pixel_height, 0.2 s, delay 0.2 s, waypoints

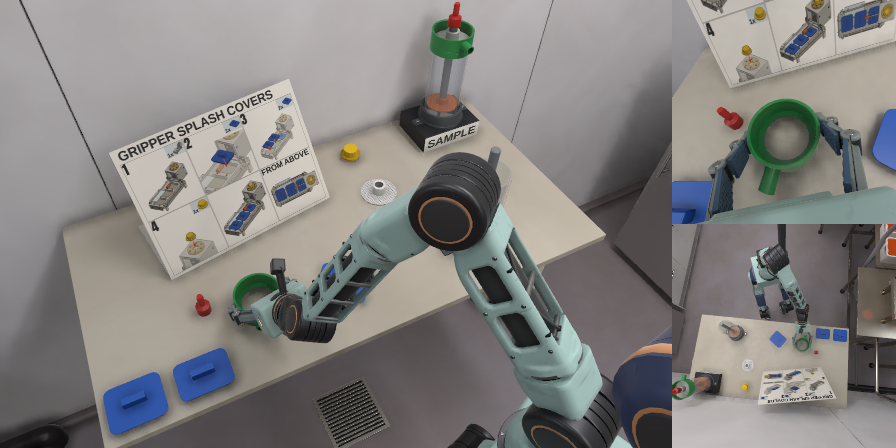R -175 964 638, -44 66 61, 81 0 58, 98. Camera 999, -1 76 65, 100 1 0

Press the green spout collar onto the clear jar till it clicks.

R268275096496489496485
